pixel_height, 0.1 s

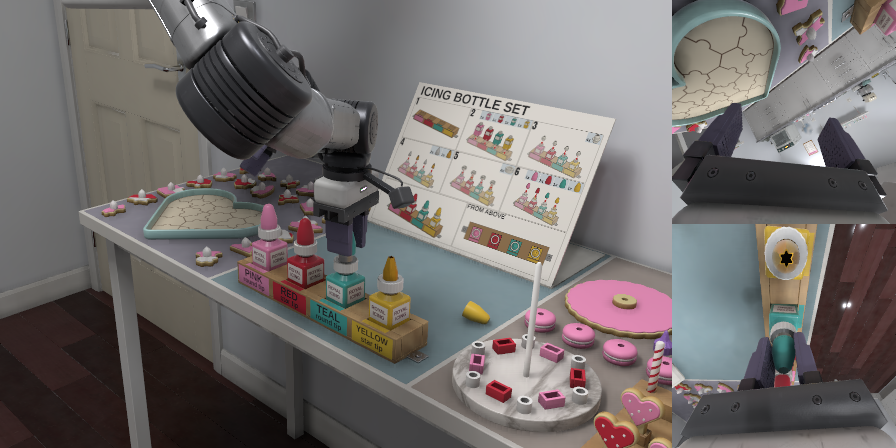R 17 436 999, 0 100 0, -55 0 -84, 26. L -163 430 1389, -53 64 -56, 14 -59 -80, 94. Base. Camera 570, 0 38 93, 100 0 0

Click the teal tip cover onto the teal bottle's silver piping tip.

R345241133500500500491 L250158140 B500500500
